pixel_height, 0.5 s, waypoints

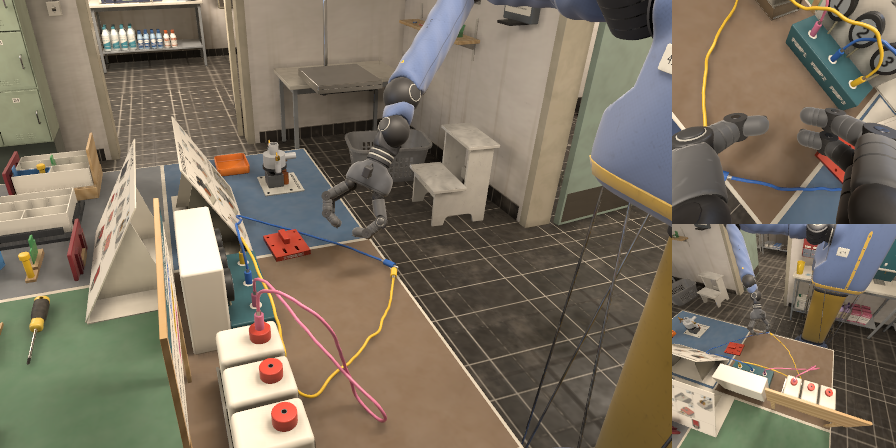R 19 632 1082, -44 78 -45, -87 -25 42, 35, tips 0 -29 159, 15 28 160, -15 28 160. Base. Camera 764, 0 49 87, 100 0 0

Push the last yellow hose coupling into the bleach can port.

R387240103553466463500t500499500i500501500m500501500 B500500500
